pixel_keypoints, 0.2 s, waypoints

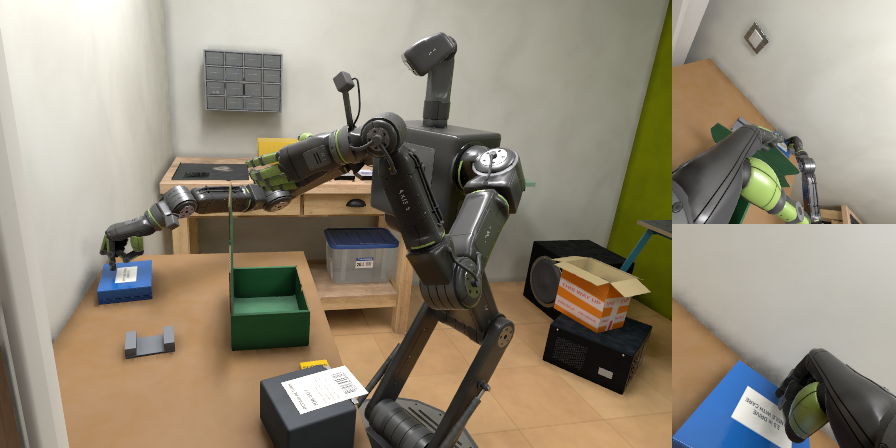R -542 103 1142, -36 92 18, -86 -25 -45, 0, tips 21 44 80, 17 49 125, 6 44 75, -10 40 66, -22 39 60. L -109 -135 876, -52 -16 84, 77 -52 38, 96, tips 15 12 123, 21 -106 124, 4 -106 125, -13 -107 122, -28 -104 102. Base. Camera 547, 5 -95 -32

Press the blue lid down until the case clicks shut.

R312490512t501500500i500499500m500500500r500500500l499499501 L473394502468370502418413502 B500500500
